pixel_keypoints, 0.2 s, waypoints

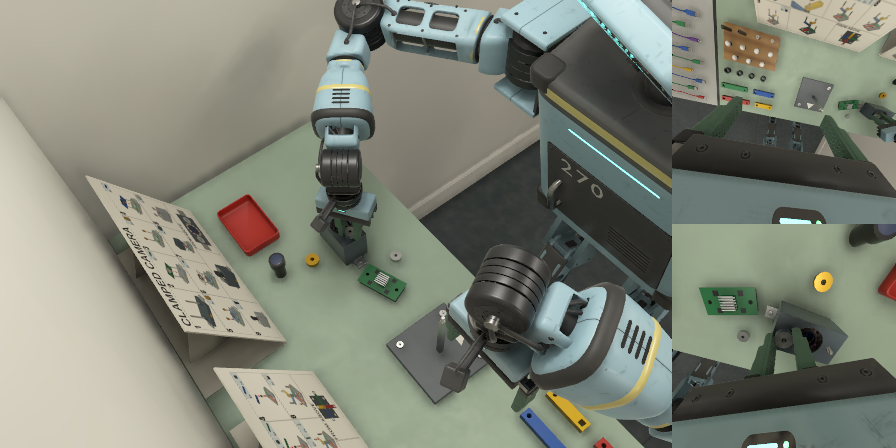R 29 15 1329, 9 56 83, -93 -25 27, 24. L 194 183 825, 9 55 83, -58 -64 50, 110. Base. Camera 1208, -9 -55 -83

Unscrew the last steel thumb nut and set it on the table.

R508458500521511502506506499 L659651500 B500500500
